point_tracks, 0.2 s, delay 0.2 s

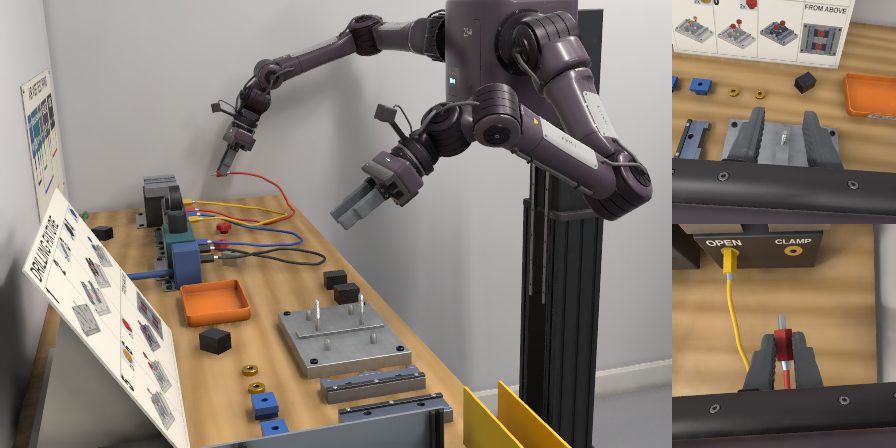R -304 -144 2077, -43 90 7, -34 -23 91, 15. L 12 -11 1176, -76 64 -5, -27 -25 93, 34. Base. Camera 1358, -4 -96 -26
0: (240.5, 128.6, 2.068)
1: (222.8, 170.3, 2.061)
2: (220.1, 168.2, 2.092)
10: (402.7, 165.2, 1.182)
11: (337.7, 211.7, 1.201)
12: (347.8, 220.2, 1.150)
base: (0.000, 0.000, 0.000)

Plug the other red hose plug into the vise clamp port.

0: (217.6, 147.8, 2.068)
1: (198.6, 188.7, 2.072)
2: (197.9, 187.1, 2.091)
10: (402.7, 165.3, 1.182)
11: (337.6, 211.7, 1.201)
12: (347.7, 220.3, 1.150)
